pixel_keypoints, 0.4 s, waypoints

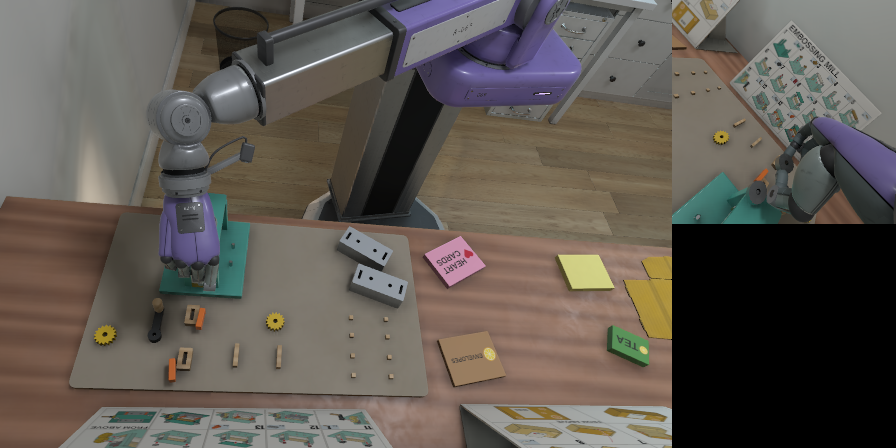R -196 69 682, -18 57 80, 24 82 -53, 3, tips 17 31 104, 18 64 105, 7 33 72, -8 29 66, -17 31 58. Base. Camera 766, 18 -57 -81

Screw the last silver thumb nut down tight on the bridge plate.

R358410590362477576364490581t500505497i502492496m500500498r500500497l501500499 B500500500
